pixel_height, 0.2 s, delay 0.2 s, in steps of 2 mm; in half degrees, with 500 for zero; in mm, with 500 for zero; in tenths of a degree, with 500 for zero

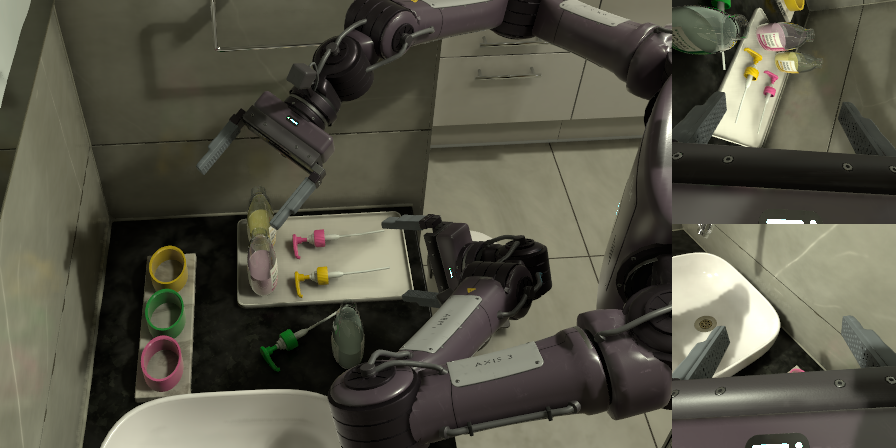R -115 798 796, -61 41 -67, -79 -25 57, 110. L 102 1004 859, -72 49 50, -28 -85 44, 110. Base. Camera 2014, 0 73 68, 100 0 0

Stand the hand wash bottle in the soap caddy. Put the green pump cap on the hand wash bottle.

R243209591500500500500 L400274488 B500500500
